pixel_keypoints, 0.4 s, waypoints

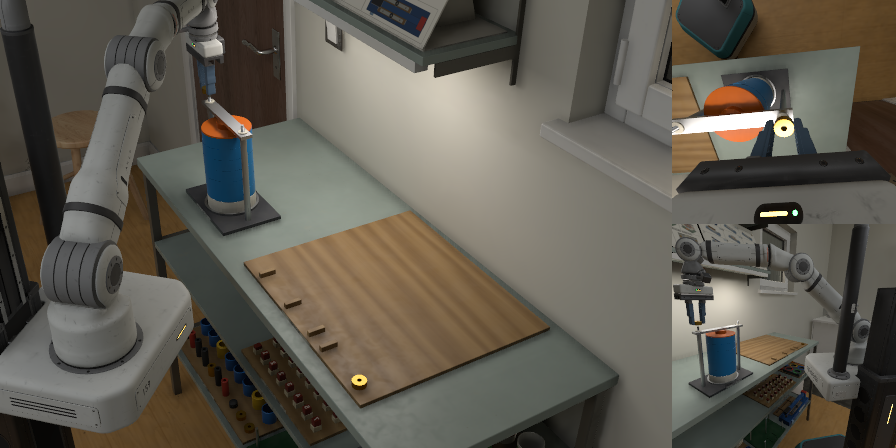R -301 -323 1996, 0 84 55, -50 -48 72, 27. Base. Camera 1099, 0 -84 -54

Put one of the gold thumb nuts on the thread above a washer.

R368225502375300506371295496 B500500500
